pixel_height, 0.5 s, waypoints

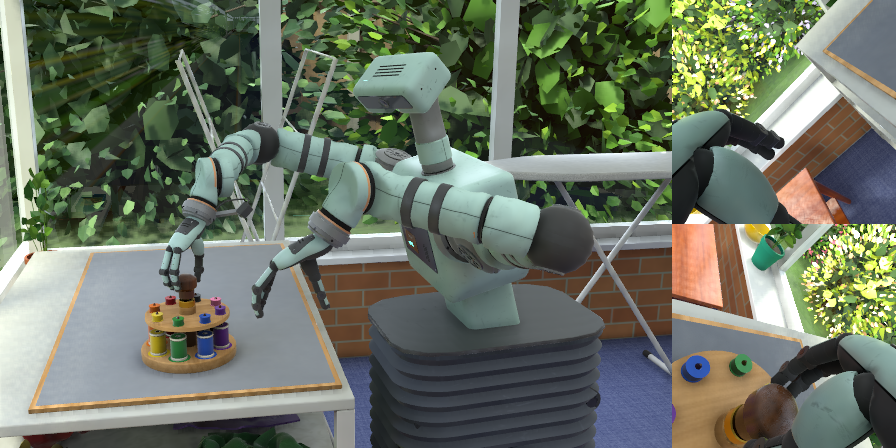R -276 479 1412, 0 100 1, -59 0 -81, 42, tips 13 12 105, 20 67 106, 5 66 106. L -65 422 1128, 0 100 0, 97 0 23, 81, tips 13 10 103, 18 -89 104, 3 -90 105. Base. Camera 634, 0 25 97, 100 0 0

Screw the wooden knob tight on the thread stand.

R184280155499411499478t500506500i500493500m500494500 L291305212500500500500 B500500500
